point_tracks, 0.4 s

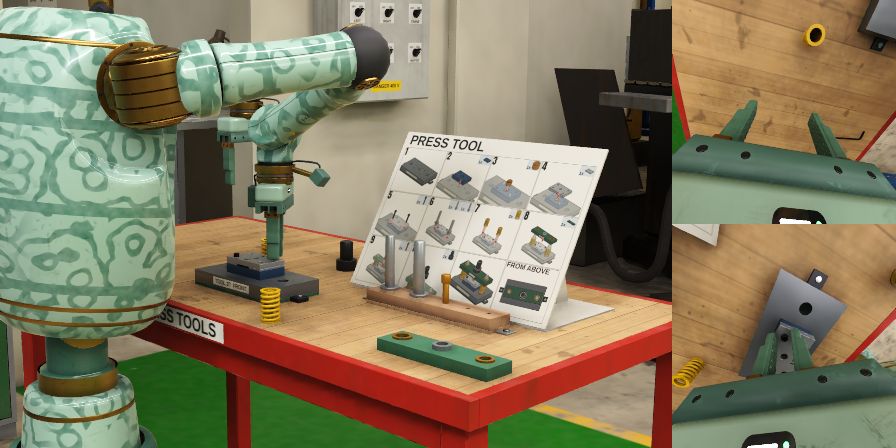R -106 47 1808, -1 99 16, -14 16 -98, 20. L -180 -95 2099, -1 98 18, -73 12 -68, 72. Base. Camera 439, 0 -98 -18
0: (274.0, 181.2, 1.788)
1: (276.2, 247.8, 1.828)
2: (271.8, 252.0, 1.788)
10: (244.9, 116.1, 2.078)
11: (227.4, 177.8, 2.068)
12: (263.2, 173.9, 2.130)
base: (0.000, 0.000, 0.000)

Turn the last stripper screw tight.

0: (274.0, 181.7, 1.787)
1: (266.2, 248.7, 1.821)
2: (282.2, 251.9, 1.794)
10: (245.0, 116.1, 2.077)
11: (227.4, 177.8, 2.067)
12: (263.3, 173.9, 2.130)
